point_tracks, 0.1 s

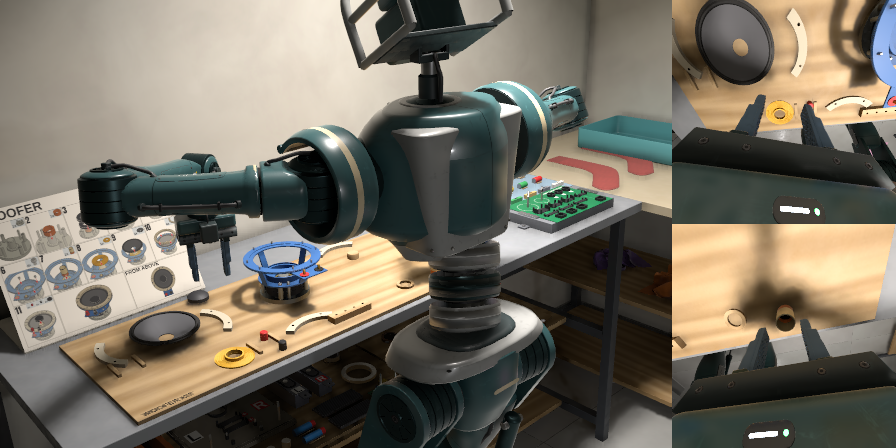R 227 48 1785, 6 93 36, 77 -27 58, 45. L -245 93 1540, 6 93 36, 94 -17 29, 50. Base. Camera 776, -6 -93 -36
0: (434.2, 194.4, 1.743)
1: (425.0, 248.4, 1.767)
2: (444.9, 240.2, 1.804)
10: (203.1, 213.3, 1.496)
11: (227.9, 267.2, 1.550)
12: (192.4, 273.9, 1.530)
base: (0.000, 0.000, 0.000)

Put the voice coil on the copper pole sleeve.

0: (434.4, 195.6, 1.744)
1: (425.2, 249.6, 1.768)
2: (445.1, 241.3, 1.805)
10: (203.2, 213.2, 1.497)
11: (228.0, 267.1, 1.550)
12: (192.6, 273.8, 1.530)
